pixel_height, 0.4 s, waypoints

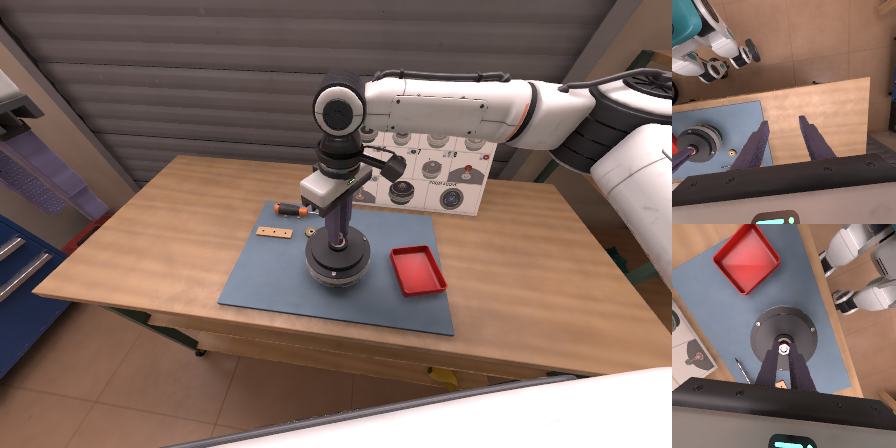R 4 369 292, 0 100 0, -65 0 -76, 18. L -367 219 223, 0 100 0, -99 0 13, 56. Base. Head -8 49. Camera 510, 0 75 66, 100 0 0

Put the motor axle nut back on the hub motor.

R337233140500573500482 L071205291 B500500500
